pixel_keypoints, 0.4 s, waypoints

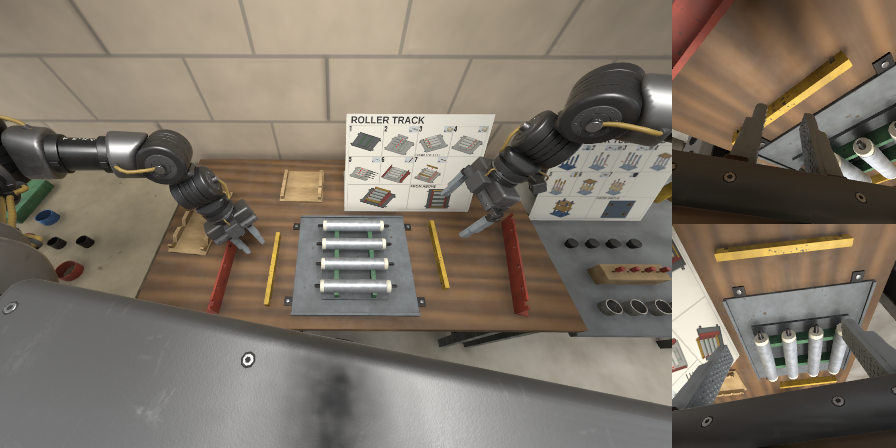R 285 -30 564, -34 54 77, 11 84 -54, 110. L -224 54 643, 30 62 73, 80 -58 16, 34. Base. Head 10 57. Camera 662, 0 -54 -84

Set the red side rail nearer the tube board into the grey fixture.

R662428500 L368493450401537452380544461 B500500500
